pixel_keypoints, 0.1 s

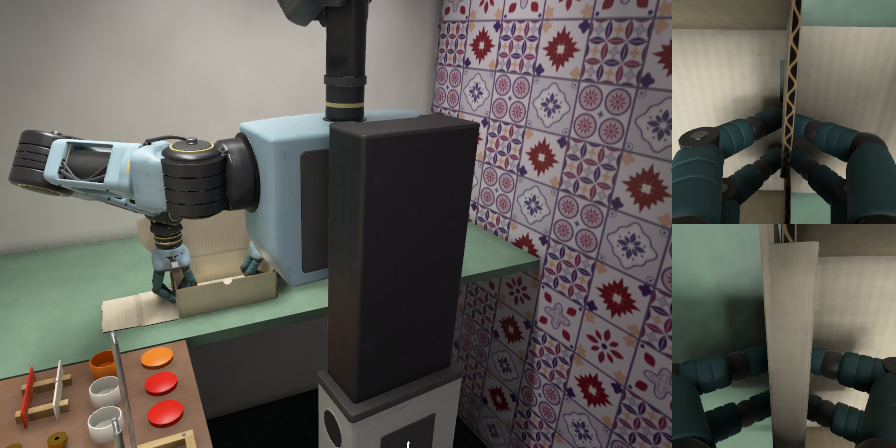R -175 151 1231, -2 93 37, -91 14 -38, 2, tips 19 -8 106, 19 10 108, -19 10 108, -19 -8 108. L -380 171 1143, -1 93 37, -91 14 -39, 0, tips 14 7 126, 19 -7 126, -19 -5 129, -19 9 130. Base. Camera 607, 1 -93 -37

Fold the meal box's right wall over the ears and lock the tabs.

R428524501433587499428590502t500506497i500488491m500488491r500510492 L334538500336608500344605500t500492496i500514493m500515492r500482491
